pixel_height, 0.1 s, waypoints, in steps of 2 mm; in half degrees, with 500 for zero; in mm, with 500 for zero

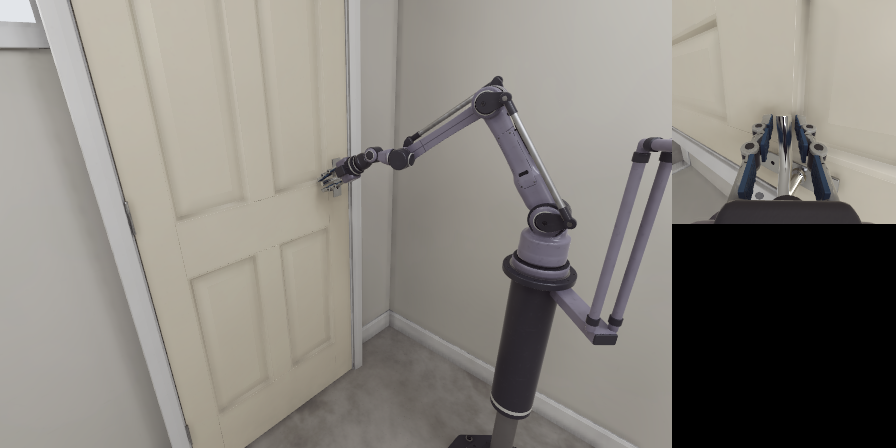R -52 371 1258, -69 52 50, -35 -85 39, 30. Camera 1382, -1 39 92, 100 3 0

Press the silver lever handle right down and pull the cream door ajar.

R324182506500500500470
